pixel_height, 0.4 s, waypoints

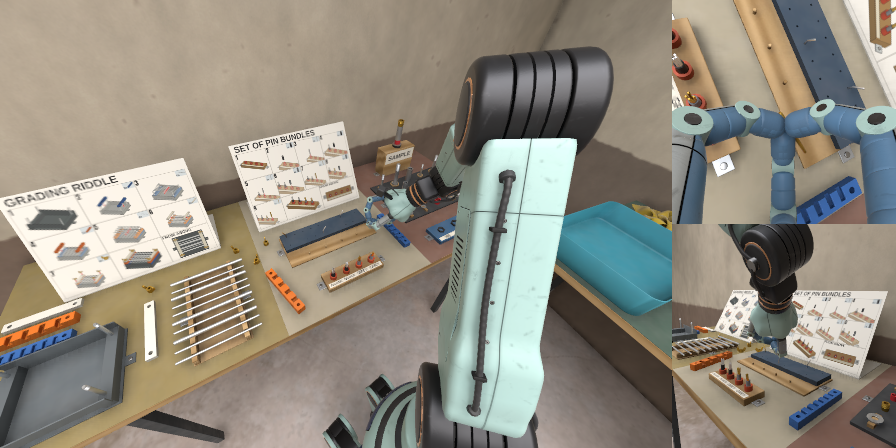R 96 508 521, -69 71 14, 30 10 95, 1, tips 0 -8 132, 8 5 132, -7 3 132. Base. Camera 638, 0 71 71, 100 0 0

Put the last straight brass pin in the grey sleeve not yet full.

R370225130477522539499t500503498i495498497m504499497
